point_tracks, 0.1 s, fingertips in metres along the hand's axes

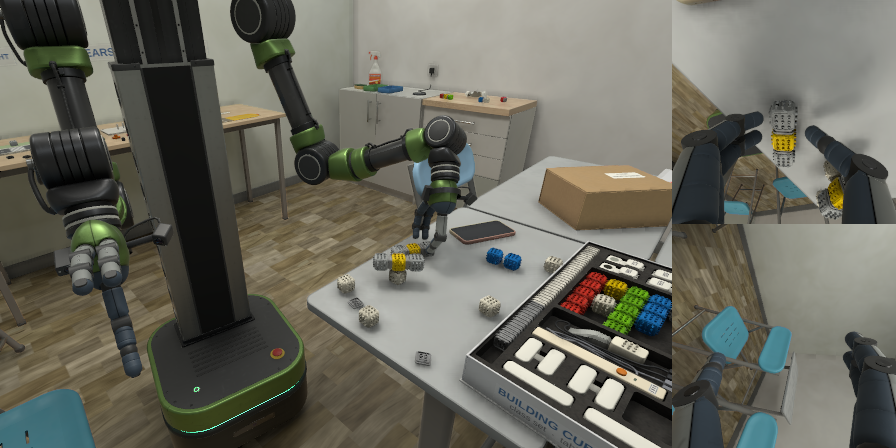R -225 104 393, 52 59 -62, 12 -76 -63, 126, tips 0 -75 146, 12 74 147, -12 74 147. L 206 38 879, -18 86 48, 12 50 -86, 46, tips 0 32 145, 12 -31 146, -12 -32 147. Base. Camera 1226, -2 -89 -45
0: (99.5, 249.8, 0.467)
1: (131.1, 362.1, 0.439)
2: (96.0, 276.2, 0.346)
3 thumb: (0.000, -0.075, 0.146)
4 index: (0.012, 0.074, 0.147)
5 middle: (-0.012, 0.074, 0.147)
10: (441.2, 192.5, 0.822)
11: (429.6, 247.4, 0.851)
12: (420.2, 231.9, 0.907)
13 thumb: (0.000, 0.032, 0.145)
14 index: (0.012, -0.031, 0.146)
15 middle: (-0.012, -0.032, 0.147)
base: (0.000, 0.000, 0.000)

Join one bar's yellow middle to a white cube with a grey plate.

0: (99.4, 249.8, 0.467)
1: (130.9, 362.1, 0.439)
2: (96.0, 276.2, 0.346)
10: (427.2, 190.2, 0.816)
11: (427.0, 245.6, 0.848)
12: (417.2, 230.5, 0.904)
